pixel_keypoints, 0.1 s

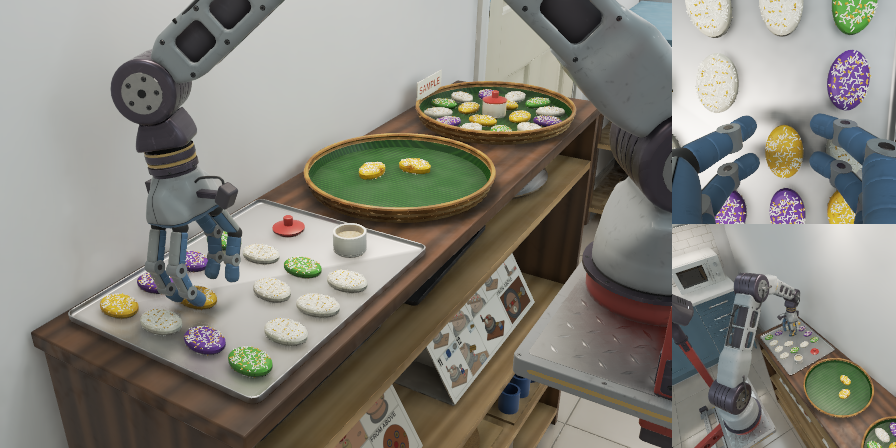R -166 72 960, 17 91 37, -56 40 -73, 44, tips 18 -30 147, 18 30 147, -18 31 147, -18 -31 146. Camera 544, -3 -89 -46

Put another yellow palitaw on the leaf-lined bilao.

R347464506387578505353612505t500500500i500500500m500500500r500500500
